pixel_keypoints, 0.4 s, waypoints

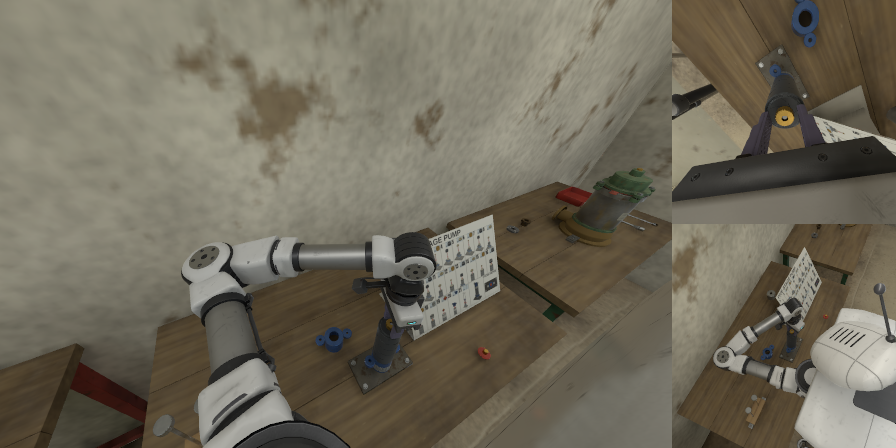R 130 231 520, 0 79 61, -14 -61 78, 37. Base. Camera 730, 0 -79 -61

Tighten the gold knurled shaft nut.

R564601501563662506547632495 B500500500
